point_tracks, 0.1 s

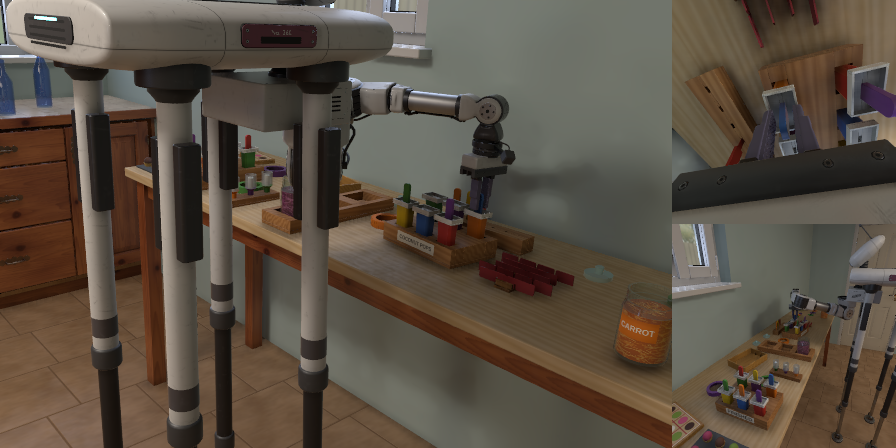R 342 -49 1535, -6 95 31, -82 13 -56, 22. Base. Camera 1407, 4 -95 -31
0: (484.9, 153.3, 1.498)
1: (484.3, 201.6, 1.547)
2: (472.0, 203.7, 1.523)
base: (0.000, 0.000, 0.000)

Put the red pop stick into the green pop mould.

0: (485.3, 150.0, 1.495)
1: (484.9, 198.5, 1.545)
2: (472.5, 200.6, 1.521)
